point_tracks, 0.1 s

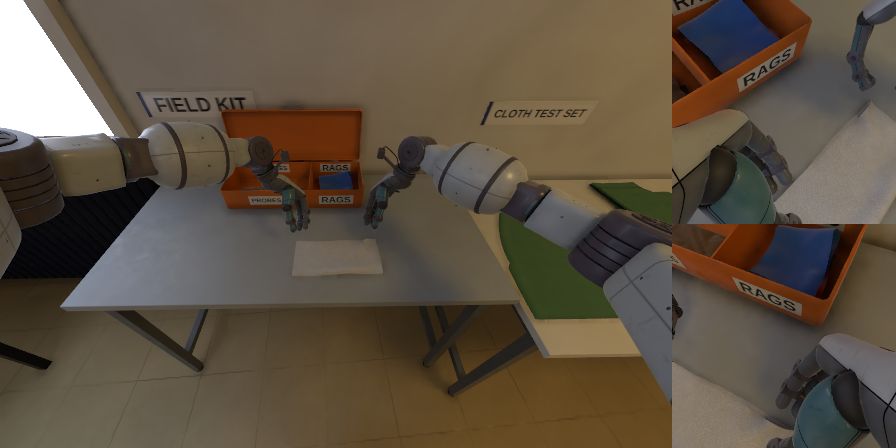R 119 -8 786, -29 95 8, -17 -13 98, 33, tips 21 31 153, 30 85 154, 6 85 155. L -122 3 777, 19 98 3, -40 10 -91, 33, tips 21 -31 153, 30 -85 154, 6 -85 155. Base. Head 0 45. Camera 1448, 0 -71 -71
0: (382.9, 185.0, 0.776)
1: (374.2, 221.6, 0.760)
2: (369.0, 219.6, 0.812)
3: (0.021, 0.031, 0.153)
4: (0.030, 0.085, 0.154)
5: (0.006, 0.085, 0.155)
10: (289.9, 187.2, 0.774)
11: (292.6, 224.8, 0.753)
12: (301.5, 223.1, 0.802)
13: (0.021, -0.031, 0.153)
14: (0.030, -0.085, 0.154)
15: (0.006, -0.085, 0.155)
base: (0.000, 0.000, 0.000)
head: (0.001, 0.786)

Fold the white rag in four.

0: (381.7, 186.5, 0.761)
1: (373.8, 224.6, 0.751)
2: (368.7, 221.5, 0.804)
3: (0.021, 0.030, 0.153)
4: (0.030, 0.086, 0.154)
5: (0.006, 0.087, 0.155)
10: (293.3, 189.1, 0.759)
11: (291.8, 228.0, 0.744)
12: (302.7, 225.9, 0.791)
13: (0.022, -0.031, 0.153)
